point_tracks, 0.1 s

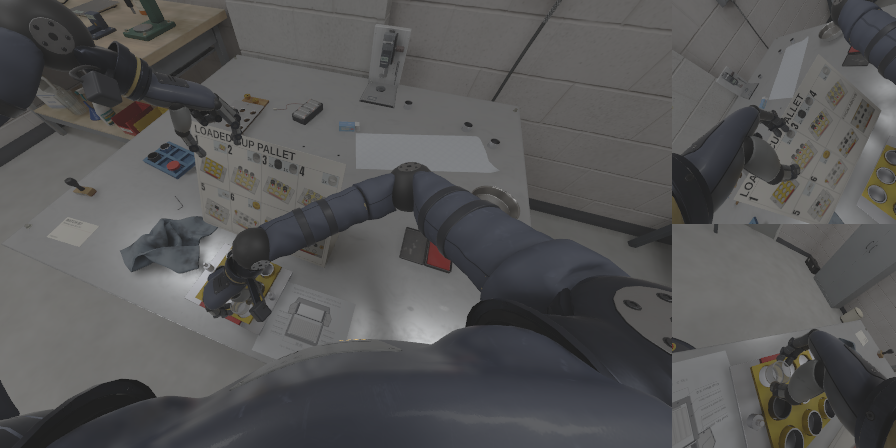R -232 191 529, 1 53 85, -93 32 -19, 31, tips 15 22 125, 24 68 126, 7 69 125, -10 43 56, -22 42 51. L -237 -161 450, 0 52 86, -80 51 -31, 54, tips 15 -12 125, 24 -81 126, 6 -82 126, -10 -40 66, -21 -39 60. Base. Camera 1356, 0 -51 -86
0: (213.0, 290.0, 0.427)
1: (247.7, 299.8, 0.534)
2: (225.7, 308.3, 0.524)
3: (0.015, 0.022, 0.125)
4: (0.024, 0.068, 0.126)
5: (0.007, 0.069, 0.125)
6: (-0.010, 0.043, 0.056)
7: (-0.022, 0.042, 0.051)
10: (182.1, 79.1, 0.347)
11: (198.5, 150.4, 0.438)
12: (234.3, 135.6, 0.461)
13: (0.015, -0.012, 0.125)
14: (0.024, -0.081, 0.126)
15: (0.006, -0.082, 0.126)
16: (-0.010, -0.040, 0.066)
17: (-0.021, -0.039, 0.060)
base: (0.000, 0.000, 0.000)

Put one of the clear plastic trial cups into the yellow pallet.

0: (215.3, 289.1, 0.438)
1: (246.2, 302.7, 0.539)
2: (230.7, 308.7, 0.532)
3: (0.016, 0.035, 0.122)
4: (0.023, 0.062, 0.124)
5: (0.007, 0.064, 0.123)
10: (182.2, 79.1, 0.347)
11: (198.6, 150.4, 0.438)
12: (234.4, 135.6, 0.461)
16: (-0.010, -0.041, 0.065)
